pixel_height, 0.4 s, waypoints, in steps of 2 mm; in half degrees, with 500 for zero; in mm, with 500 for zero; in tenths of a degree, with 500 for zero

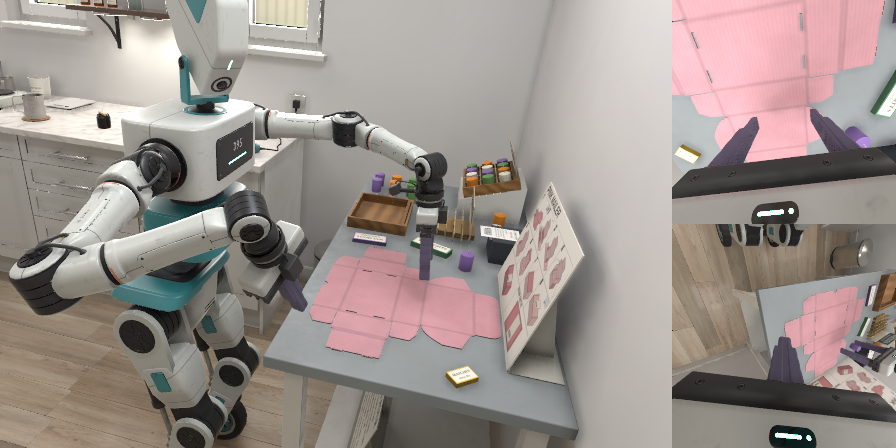R -31 525 770, 29 85 43, 43 -52 74, 0. L 274 608 1096, 11 99 -2, 24 0 97, 96. Base. Camera 1554, 3 42 91, 100 -7 0

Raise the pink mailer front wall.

R346300482518493495501 L425264473 B500500500
